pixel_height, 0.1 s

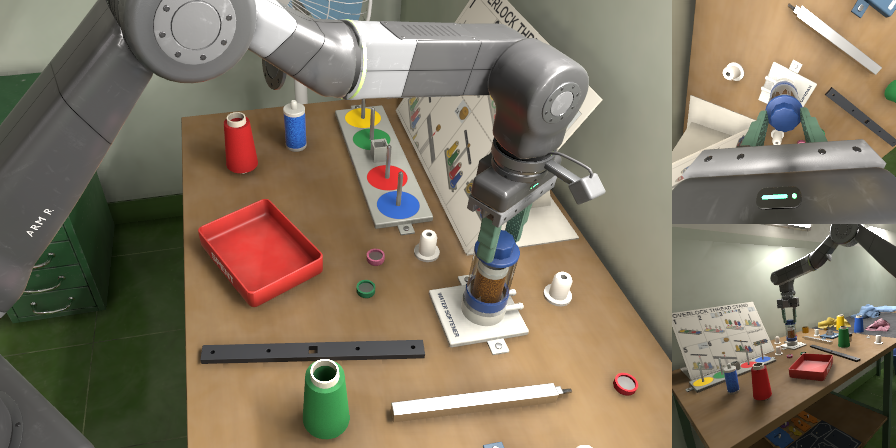R 207 558 569, -1 100 0, -75 -1 -67, 46. Base. Camera 703, 0 68 73, 100 1 0

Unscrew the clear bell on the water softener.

R498240145499555499500 B500500500
